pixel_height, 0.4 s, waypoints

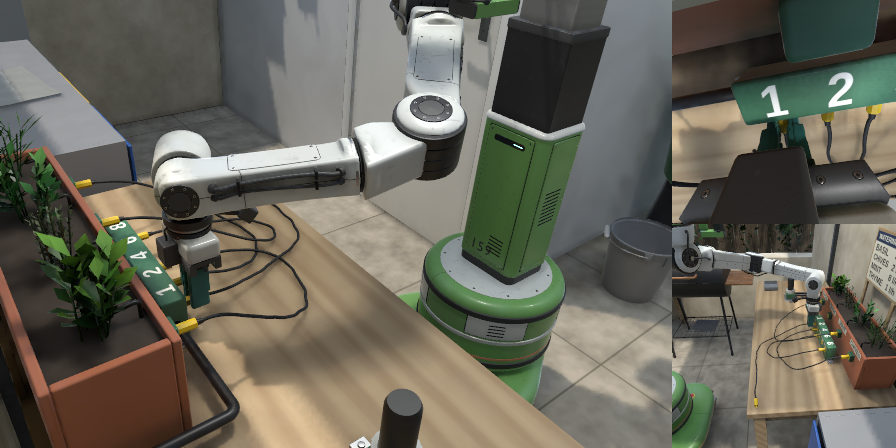R -188 568 686, 0 100 1, -59 0 80, 12. Base. Camera 613, 3 53 85, 100 -5 0

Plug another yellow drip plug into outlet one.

R185297046499500500488 B500500500
